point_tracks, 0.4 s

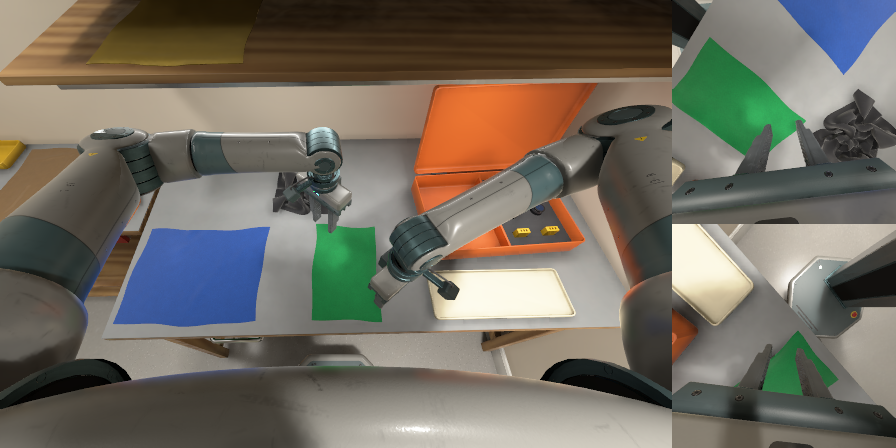R 122 169 661, -3 54 84, -77 53 -37, 44. L -31 -6 756, -2 52 86, -76 -56 32, 44. Base. Head 0 58. Camera 1536, 0 -53 -85
0: (397.5, 274.9, 0.560)
1: (395.6, 285.8, 0.673)
2: (376.8, 302.6, 0.650)
10: (322.9, 194.2, 0.653)
11: (314.9, 214.4, 0.766)
12: (332.5, 227.7, 0.746)
base: (0.000, 0.000, 0.000)
head: (0.000, 1.014)

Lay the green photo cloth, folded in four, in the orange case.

0: (390.2, 261.0, 0.582)
1: (386.5, 270.5, 0.699)
2: (374.8, 291.7, 0.670)
10: (315.6, 208.1, 0.644)
11: (313.2, 224.9, 0.761)
12: (324.9, 242.6, 0.732)
head: (-0.003, 1.013)
